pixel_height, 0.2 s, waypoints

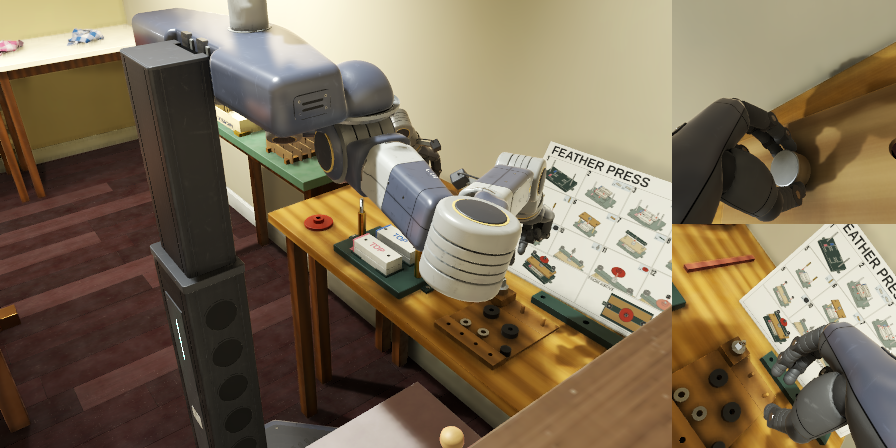R 308 604 907, 0 100 0, 50 0 86, 27, tips 15 25 124, 24 67 126, 6 67 125, -10 40 66, -22 39 60. L 236 768 1520, 0 100 0, -71 0 -71, 29, tips 15 -23 124, 24 -67 125, 7 -69 125, -10 -40 62, -21 -40 56. Base. Camera 807, -2 51 86, 100 3 0

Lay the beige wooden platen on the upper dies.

R513251203500500500501t500499500i500500500m500500500r500500500l500500500 L426182043500500500485t502479494i498509497m499510497r500500497l500500498 B500500500
